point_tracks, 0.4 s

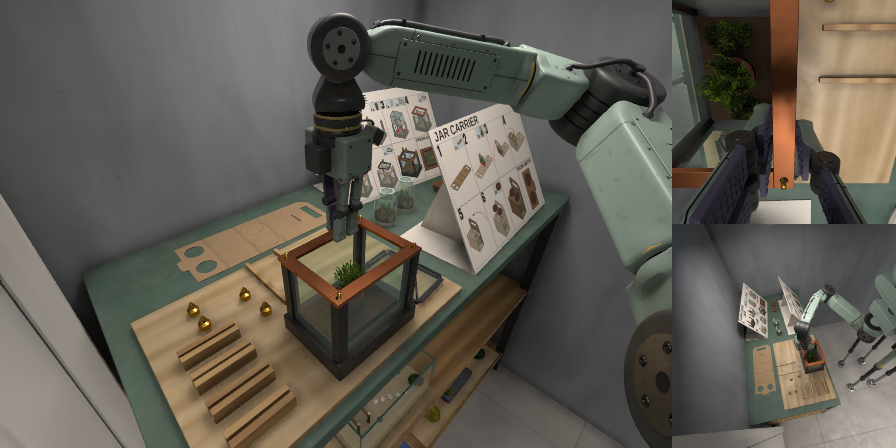R 5 -1 515, 1 85 53, -67 -39 63, 18. Base. Camera 444, -1 -85 -53
0: (337.1, 148.9, 0.451)
1: (346.2, 227.1, 0.503)
2: (330.1, 217.9, 0.527)
base: (0.000, 0.000, 0.000)

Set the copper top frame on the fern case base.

0: (337.2, 149.9, 0.452)
1: (349.0, 229.4, 0.500)
2: (327.7, 217.3, 0.531)
